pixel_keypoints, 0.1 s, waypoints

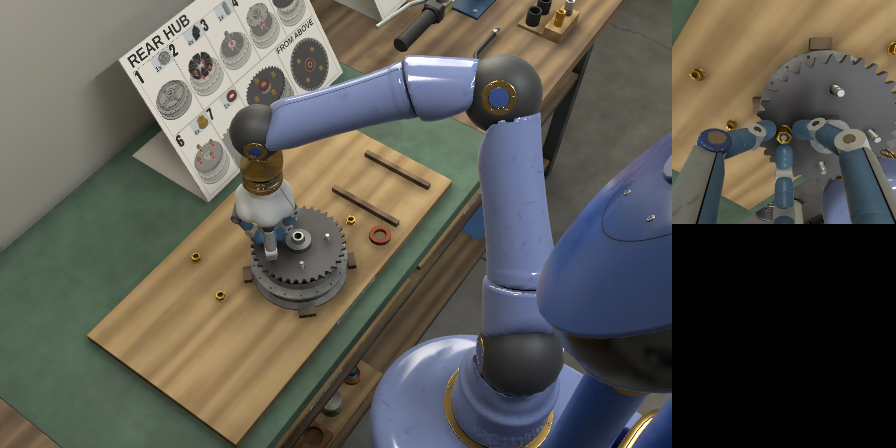R -107 26 1284, 0 60 80, 94 28 -20, 20, tips 0 -18 146, 16 9 146, -15 9 147. Camera 1157, 0 -60 -80

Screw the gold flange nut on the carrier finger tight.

R427453500426516501439531499t500507500i496497500m506496500
